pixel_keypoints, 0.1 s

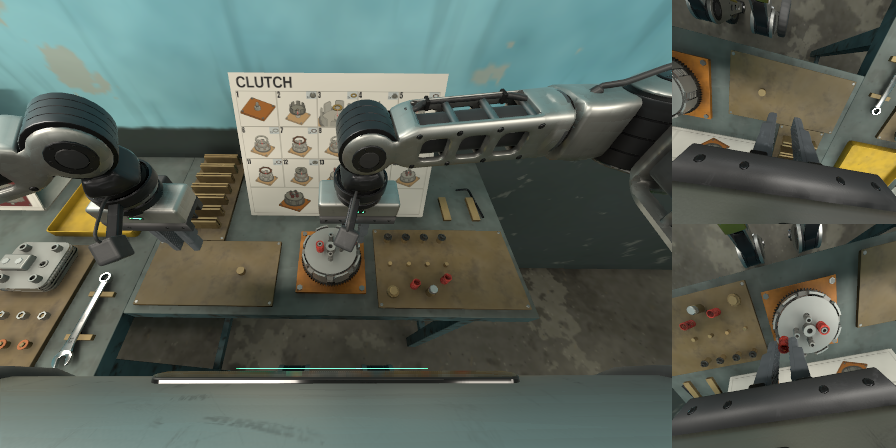R 31 21 441, 0 54 84, -100 0 0, 15. L -250 30 409, 0 54 84, -100 -1 0, 22. Base. Head 0 57. Camera 493, 0 -54 -84

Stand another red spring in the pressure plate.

R508450495512515496501515496 B500500500 E500499
